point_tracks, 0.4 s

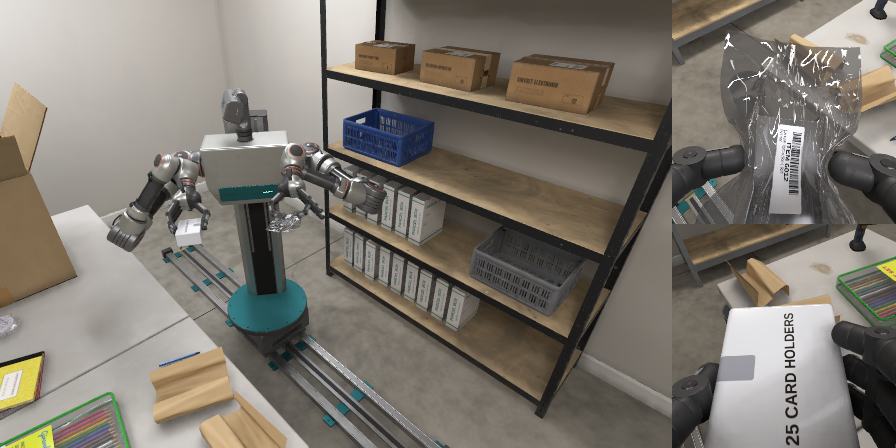R -476 12 1302, 23 85 -47, -97 14 -22, 71, tips 0 -46 145, 23 38 146, 0 42 147, -23 42 147. L -148 -22 1286, -1 90 -44, -100 3 7, 46, tips 0 35 130, 23 -101 130, 0 -28 131, -23 -102 130. Base. Camera 1803, -1 -85 -53
0: (186.0, 196.4, 1.359)
1: (202.4, 224.9, 1.312)
2: (173.0, 228.8, 1.292)
3: (0.000, -0.046, 0.145)
4: (0.023, 0.038, 0.146)
5: (0.000, 0.042, 0.147)
6: (-0.023, 0.042, 0.147)
10: (290.8, 183.9, 1.339)
11: (278.5, 216.3, 1.289)
12: (298.9, 215.8, 1.284)
13: (0.000, 0.035, 0.130)
14: (0.023, -0.101, 0.130)
15: (0.000, -0.028, 0.131)
16: (-0.023, -0.102, 0.130)
base: (0.000, 0.000, 0.000)

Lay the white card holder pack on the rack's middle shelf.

0: (186.1, 196.4, 1.358)
1: (200.2, 225.2, 1.310)
2: (175.6, 228.5, 1.293)
3: (0.000, -0.038, 0.144)
4: (0.023, 0.037, 0.146)
5: (0.000, 0.036, 0.146)
6: (-0.023, 0.036, 0.146)
10: (291.0, 184.0, 1.338)
11: (279.0, 216.5, 1.288)
12: (298.6, 216.0, 1.284)
13: (0.000, 0.033, 0.130)
14: (0.023, -0.101, 0.131)
15: (0.000, -0.027, 0.130)
base: (0.061, 0.044, 0.208)
